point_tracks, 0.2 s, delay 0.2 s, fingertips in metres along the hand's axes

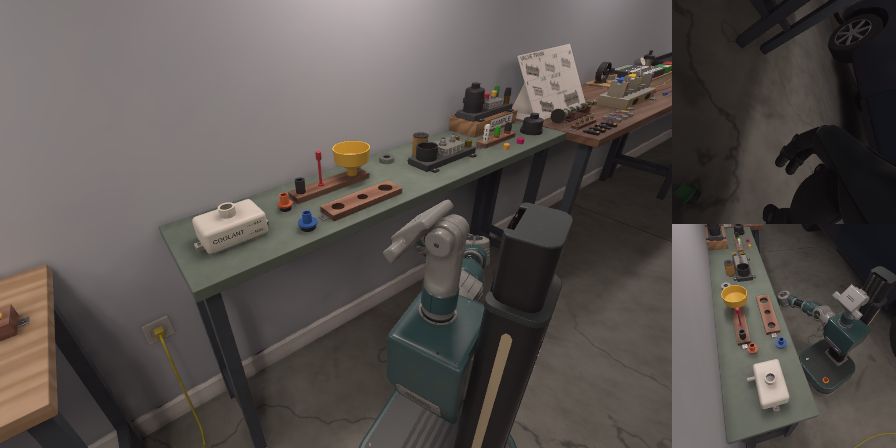R 441 220 1601, 13 98 17, 98 -16 16, 42, tips 15 18 124, 24 75 126, 6 75 126, -10 40 66, -22 39 60. Base. Camera 1389, -6 -84 -54
0: (435.2, 247.2, 1.581)
1: (430.8, 275.4, 1.596)
2: (444.2, 272.8, 1.606)
3 thumb: (0.015, 0.018, 0.124)
4 index: (0.024, 0.075, 0.126)
5 middle: (0.006, 0.075, 0.126)
6 ring: (-0.010, 0.040, 0.066)
7 little: (-0.022, 0.039, 0.060)
base: (0.000, 0.000, 0.000)

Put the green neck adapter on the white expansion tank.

0: (434.3, 254.7, 1.603)
1: (429.9, 282.5, 1.618)
2: (443.2, 279.9, 1.628)
3 thumb: (0.015, 0.019, 0.125)
